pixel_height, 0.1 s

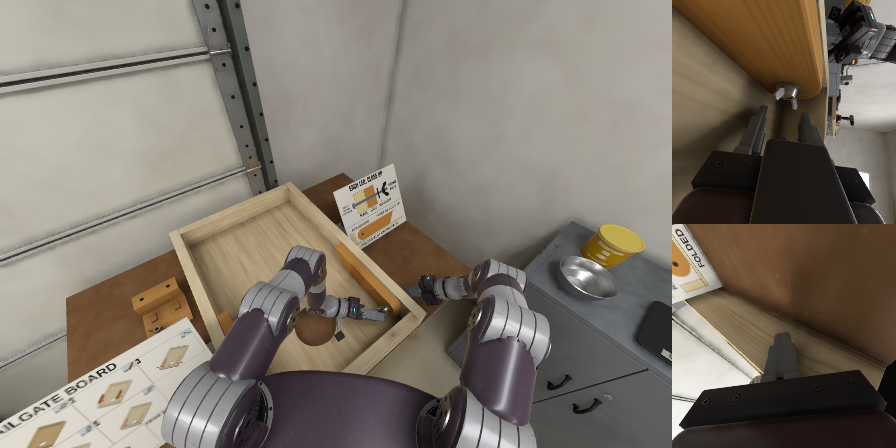R 262 865 462, -72 64 26, 42 71 -57, 0. L 143 872 371, 93 37 -5, 32 -86 -39, 45. Base. Camera 926, 0 73 69, 100 0 0

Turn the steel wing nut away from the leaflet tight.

R405291061500500500500 L378314055502500501500 B500500500
